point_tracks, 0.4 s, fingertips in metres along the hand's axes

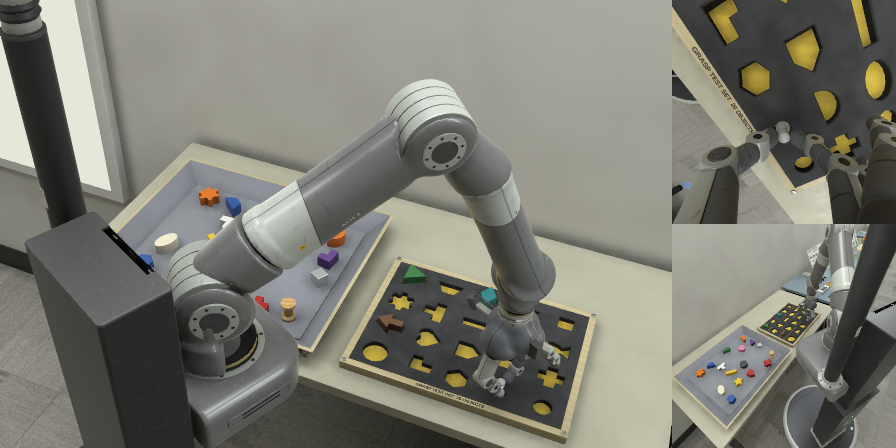R 312 291 1522, 1 76 65, 80 -39 45, 13, tips 0 -19 176, 30 111 168, 0 17 178, -30 111 167. Base. Camera 2042, 2 -77 -64
0: (509.5, 335.5, 1.444)
1: (494.7, 382.4, 1.514)
2: (507.3, 374.0, 1.529)
3 thumb: (0.000, -0.019, 0.176)
4 index: (0.030, 0.111, 0.168)
5 middle: (0.000, 0.017, 0.178)
6 ring: (-0.030, 0.111, 0.167)
base: (0.000, 0.000, 0.000)

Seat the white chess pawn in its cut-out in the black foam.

0: (510.4, 332.1, 1.438)
1: (494.4, 380.2, 1.507)
2: (509.3, 370.2, 1.525)
3 thumb: (0.000, -0.024, 0.176)
4 index: (0.030, 0.114, 0.165)
5 middle: (0.000, 0.023, 0.178)
6 ring: (-0.030, 0.114, 0.165)
